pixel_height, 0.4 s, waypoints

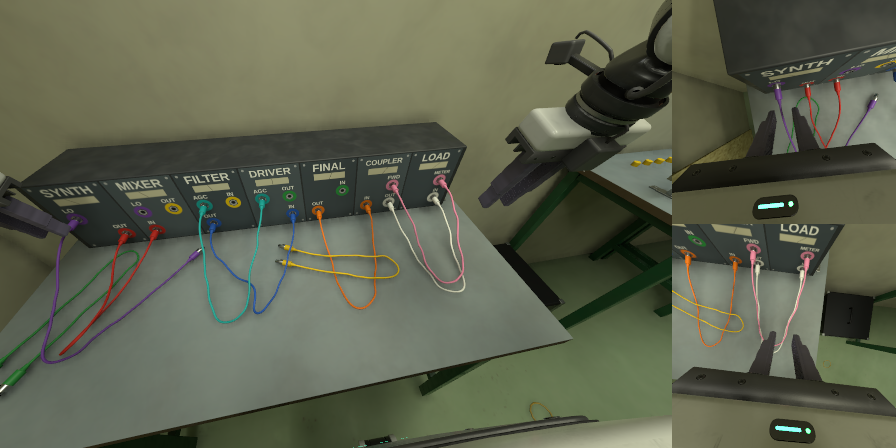R 293 255 320, -4 96 29, 99 0 14, 30. L -597 340 321, -5 95 30, 99 0 15, 30. Base. Head -8 45. Camera 471, 0 71 71, 100 0 0

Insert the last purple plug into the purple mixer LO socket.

R497197216 L050239159499520499500 B500500500
